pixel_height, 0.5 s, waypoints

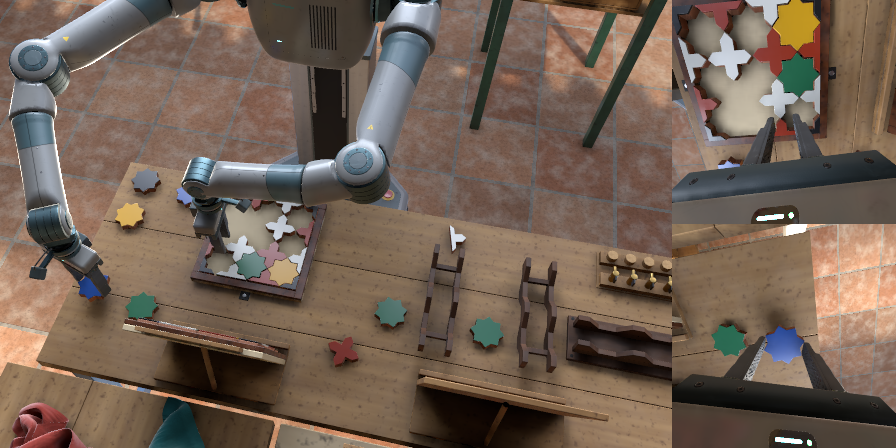R -580 1368 695, 0 100 0, -86 0 50, 69. L -286 1366 804, 1 100 0, -15 0 -99, 34. Base. Camera 1429, -1 85 53, 100 1 0

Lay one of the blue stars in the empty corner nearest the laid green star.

R150263081501505500490 L282282076500430500508 B500500500
